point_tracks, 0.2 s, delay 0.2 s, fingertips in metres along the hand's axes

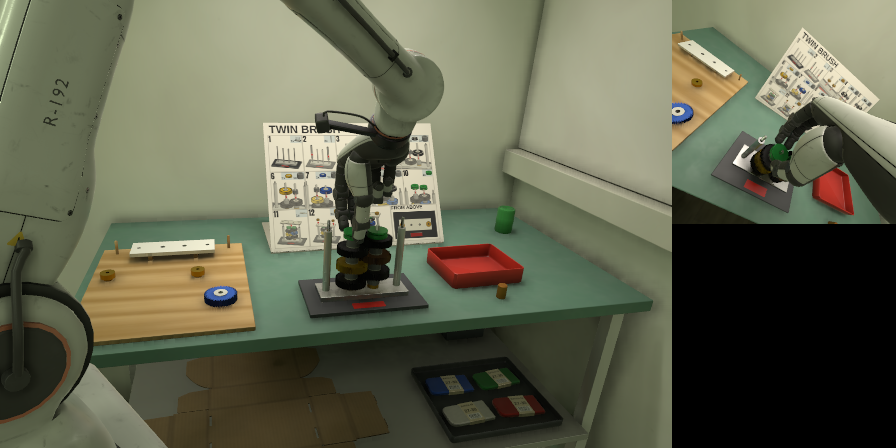R 33 3 870, -5 93 36, -23 -36 90, 32, tips 21 40 177, 34 92 178, 9 93 179, -14 57 94, -30 55 85. Base. Camera 459, 5 -93 -36
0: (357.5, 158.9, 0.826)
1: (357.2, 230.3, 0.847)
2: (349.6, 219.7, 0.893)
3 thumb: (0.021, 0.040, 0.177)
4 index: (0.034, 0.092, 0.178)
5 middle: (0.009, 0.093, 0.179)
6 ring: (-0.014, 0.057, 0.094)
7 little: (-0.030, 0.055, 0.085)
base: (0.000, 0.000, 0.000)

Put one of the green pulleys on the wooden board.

0: (358.1, 154.1, 0.823)
1: (356.6, 224.3, 0.850)
2: (351.2, 216.9, 0.883)
3 thumb: (0.022, 0.048, 0.175)
4 index: (0.033, 0.090, 0.177)
5 middle: (0.009, 0.088, 0.177)
6 ring: (-0.014, 0.057, 0.090)
7 little: (-0.030, 0.055, 0.082)
